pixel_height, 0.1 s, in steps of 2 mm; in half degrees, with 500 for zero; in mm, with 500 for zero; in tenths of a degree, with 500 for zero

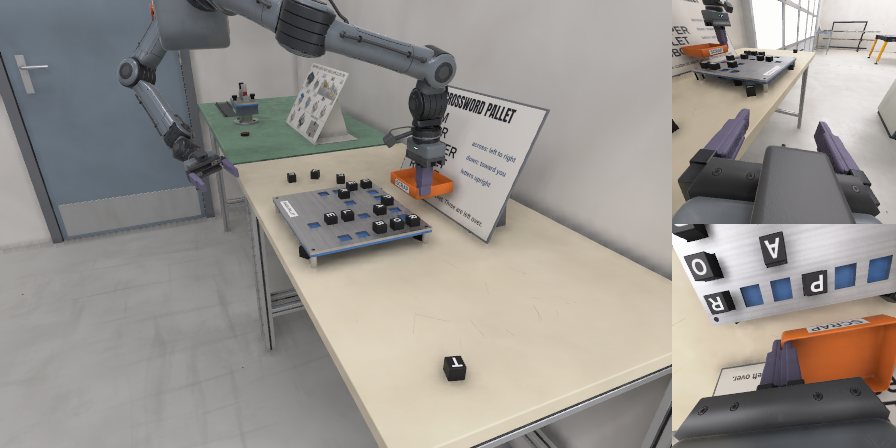R 207 396 975, 3 100 0, -36 1 93, 2. L -342 430 1163, 65 18 -74, -76 18 -63, 94. Base. Camera 1324, -1 45 89, 100 2 0

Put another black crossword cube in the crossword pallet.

R421197454505500485498 L218178447 B500500500
